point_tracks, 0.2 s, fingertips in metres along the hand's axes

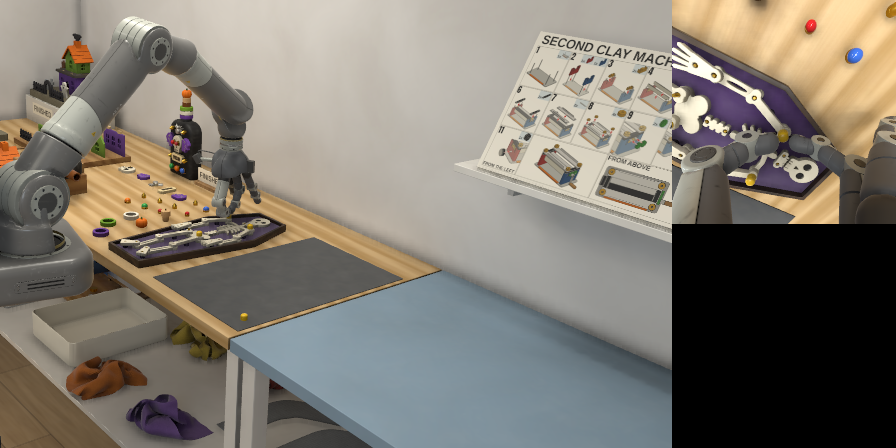R -280 -28 2248, -7 94 33, 30 -30 90, 12, tips 0 -19 158, 30 122 159, 0 16 160, -30 121 161. Base. Camera 786, 7 -94 -34
0: (229.4, 168.3, 2.208)
1: (225.4, 214.0, 2.233)
2: (230.5, 210.6, 2.262)
3 thumb: (0.000, -0.019, 0.158)
4 index: (0.030, 0.122, 0.159)
5 middle: (0.000, 0.016, 0.160)
6 ring: (-0.030, 0.121, 0.161)
base: (0.000, 0.000, 0.000)

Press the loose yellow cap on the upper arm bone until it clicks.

0: (229.4, 169.4, 2.209)
1: (225.3, 215.2, 2.234)
2: (230.5, 211.6, 2.264)
4 index: (0.030, 0.126, 0.156)
5 middle: (0.000, 0.017, 0.160)
6 ring: (-0.030, 0.124, 0.157)
